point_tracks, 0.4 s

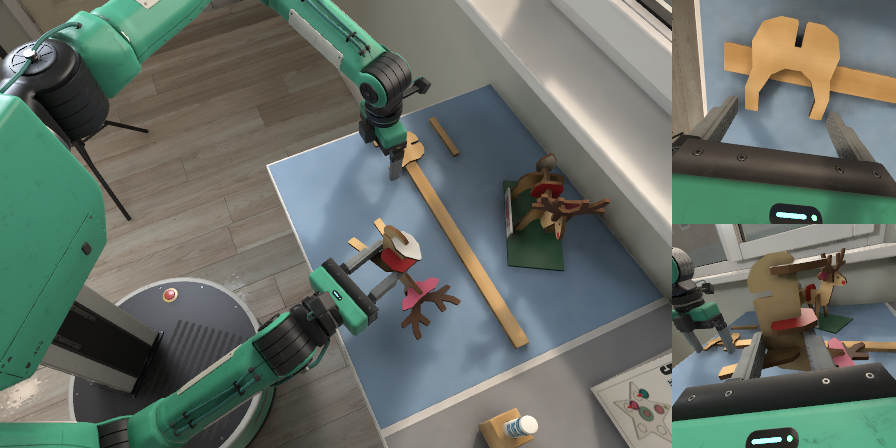R 85 56 728, 77 -58 28, 64 66 -40, 45. L 97 -146 958, 7 48 87, 40 79 -46, 104. Base. Camera 798, -6 -48 -88
0: (330.2, 305.4, 0.694)
1: (374.1, 244.4, 0.741)
2: (402.0, 272.3, 0.715)
10: (382.3, 114.7, 0.853)
11: (394.6, 175.7, 0.930)
12: (368.1, 133.5, 0.987)
base: (0.000, 0.000, 0.000)

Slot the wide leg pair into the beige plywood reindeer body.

0: (330.2, 305.4, 0.694)
1: (376.1, 246.4, 0.739)
2: (399.9, 270.1, 0.716)
10: (382.5, 114.3, 0.854)
11: (391.4, 170.3, 0.936)
12: (371.0, 137.7, 0.981)
